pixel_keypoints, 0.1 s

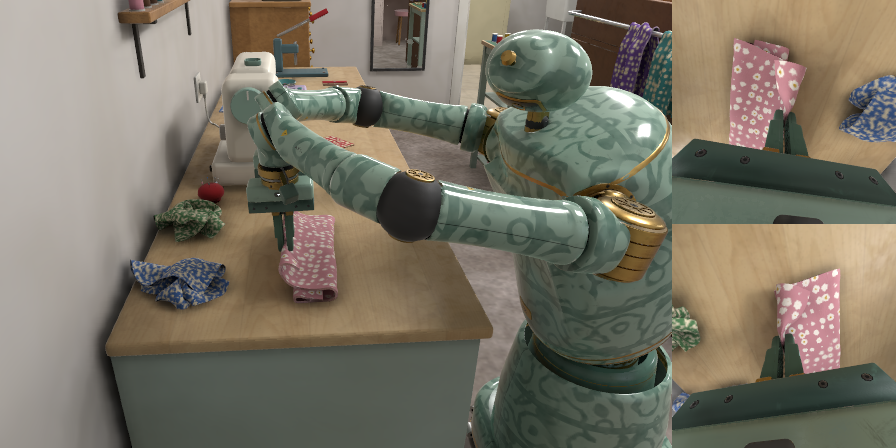R -100 -34 1119, 4 89 46, 100 -5 3, 5. L -90 35 985, 4 89 46, -100 5 -2, 5. Base. Camera 686, 0 -89 -46

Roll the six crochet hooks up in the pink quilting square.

R444394502443478502455477502 L442440503443532503454531503 B500500500
